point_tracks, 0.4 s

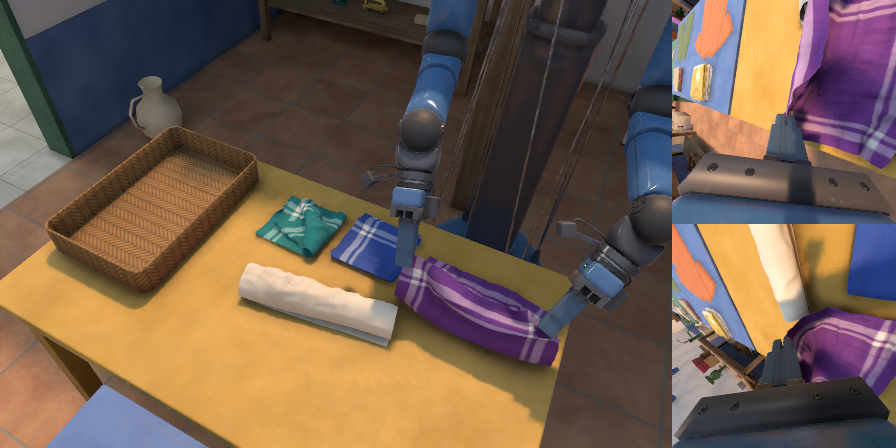R 120 61 878, -11 99 8, 35 -4 93, 2. L 339 162 801, -61 75 26, 35 -4 94, 2. Base. Camera 810, 2 -69 -72
0: (412.4, 189.7, 0.868)
1: (402.3, 258.9, 0.868)
2: (405.1, 257.6, 0.888)
10: (604.4, 269.8, 0.771)
11: (548.0, 323.2, 0.812)
12: (548.7, 326.4, 0.791)
base: (0.000, 0.000, 0.000)

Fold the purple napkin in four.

0: (420.0, 190.4, 0.907)
1: (410.5, 256.7, 0.905)
2: (412.8, 255.7, 0.924)
10: (604.8, 262.9, 0.810)
11: (551.2, 314.6, 0.850)
12: (551.9, 317.2, 0.830)
